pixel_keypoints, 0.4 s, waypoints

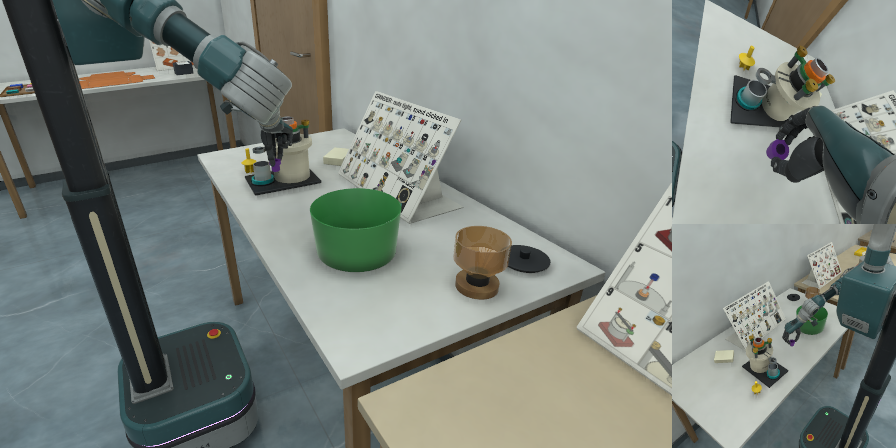R -176 -187 1287, 4 89 46, 15 -46 87, 26, tips 15 26 124, 24 66 125, 6 68 125, -10 43 56, -22 42 51. Base. Camera 1333, -4 -88 -48

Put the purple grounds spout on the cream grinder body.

R421309544425372548426368537t502519495i499489497m499492497r500500500l501500500 B500500500
